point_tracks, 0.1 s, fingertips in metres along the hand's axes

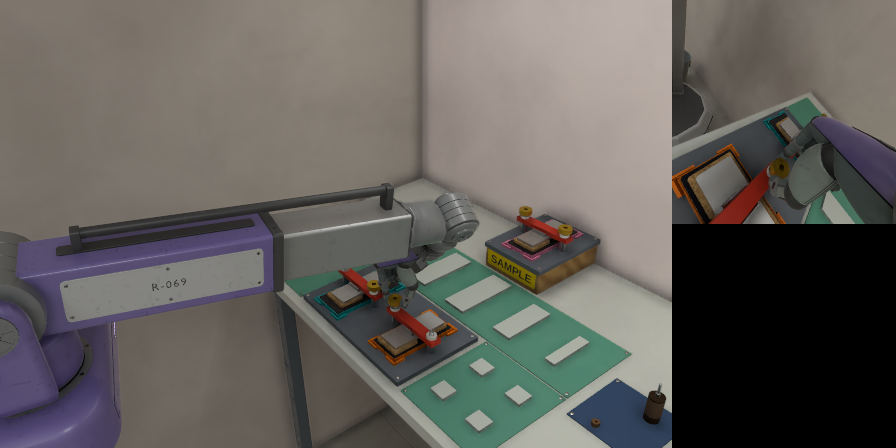R 112 141 1137, 7 87 49, -79 -25 56, 4, tips 15 29 122, 16 64 123, 7 32 70, -8 28 65, -17 31 57. Base. Camera 766, -7 -86 -50
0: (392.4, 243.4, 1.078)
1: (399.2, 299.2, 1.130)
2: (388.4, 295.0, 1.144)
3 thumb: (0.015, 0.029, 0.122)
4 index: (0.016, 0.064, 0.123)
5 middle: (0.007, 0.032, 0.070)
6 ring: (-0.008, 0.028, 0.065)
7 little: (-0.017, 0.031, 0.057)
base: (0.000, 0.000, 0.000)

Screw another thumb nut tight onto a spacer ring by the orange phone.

0: (392.3, 244.0, 1.078)
1: (396.0, 300.3, 1.129)
2: (391.3, 294.6, 1.146)
3 thumb: (0.018, 0.042, 0.118)
4 index: (0.018, 0.053, 0.121)
6 ring: (-0.009, 0.029, 0.063)
7 little: (-0.016, 0.031, 0.058)
